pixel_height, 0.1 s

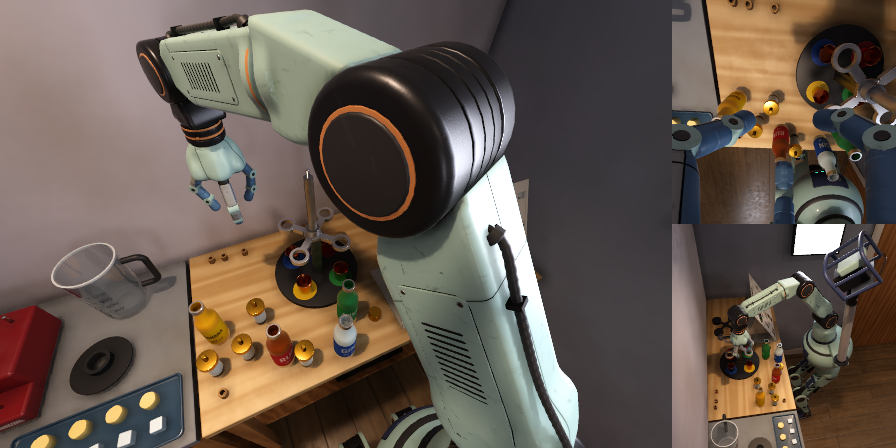R -206 376 399, 1 100 0, 100 -1 -7, 58, tips 0 -37 146, 33 18 147, -32 18 147. Base. Camera 712, 0 73 68, 100 0 0

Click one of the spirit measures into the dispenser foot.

R235234278500487501501t500500500i500500500m500500500 B500500500
